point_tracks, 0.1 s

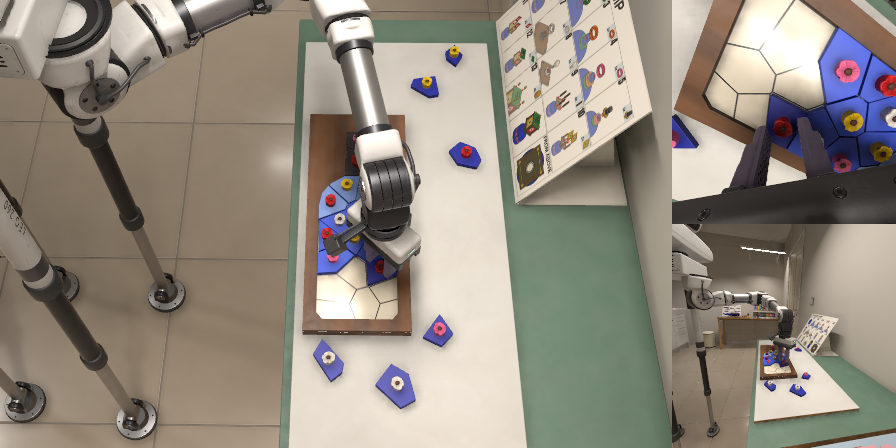R 71 59 1338, 1 50 87, -69 -62 37, 28. Base. Camera 1246, 0 -50 -86
0: (383.0, 222.4, 1.234)
1: (390.9, 270.2, 1.329)
2: (369.2, 250.8, 1.346)
base: (0.000, 0.000, 0.000)

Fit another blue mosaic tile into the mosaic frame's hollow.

0: (387.3, 206.2, 1.232)
1: (394.1, 254.8, 1.328)
2: (372.6, 235.2, 1.345)
